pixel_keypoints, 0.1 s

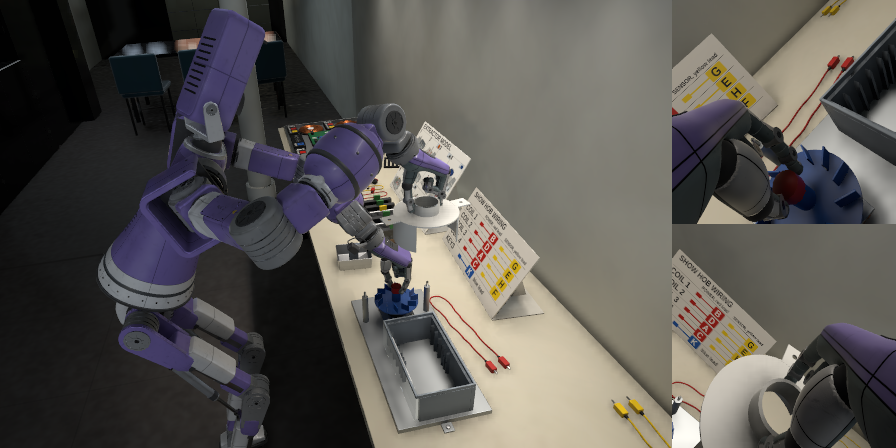R 188 -44 1007, 7 87 49, 94 -23 27, 33, tips 15 14 124, 15 80 125, 7 45 63, -10 43 56. L 158 163 1257, 6 87 49, -99 0 12, 4, tips 1 -33 124, 28 -60 126, 7 -45 70, -10 -42 62. Base. Camera 883, -6 -87 -49

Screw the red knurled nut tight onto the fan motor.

R589387500580470502596464498t501518497i502482497m500500500r500500500 L559534501553591501565591500t497501500i504498500m500500499r500500500
